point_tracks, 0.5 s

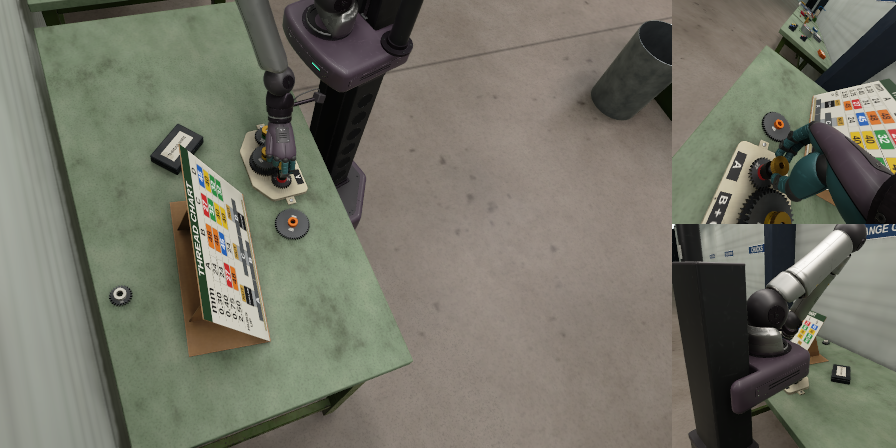R -138 -157 1480, -18 46 87, 19 88 -43, 21, tips 15 28 125, 24 64 125, 6 64 125, -10 43 56, -22 42 51. Base. Camera 1335, 18 -46 -87
0: (287.8, 137.8, 1.375)
1: (282.0, 158.0, 1.489)
2: (284.3, 170.8, 1.471)
3: (0.015, 0.028, 0.125)
4: (0.024, 0.064, 0.125)
5: (0.006, 0.064, 0.125)
6: (-0.010, 0.043, 0.056)
7: (-0.022, 0.042, 0.051)
base: (0.000, 0.000, 0.000)

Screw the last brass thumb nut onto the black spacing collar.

0: (287.1, 140.7, 1.385)
1: (281.9, 162.7, 1.495)
2: (283.2, 171.0, 1.484)
3: (0.017, 0.048, 0.118)
4: (0.022, 0.053, 0.122)
5: (0.006, 0.053, 0.121)
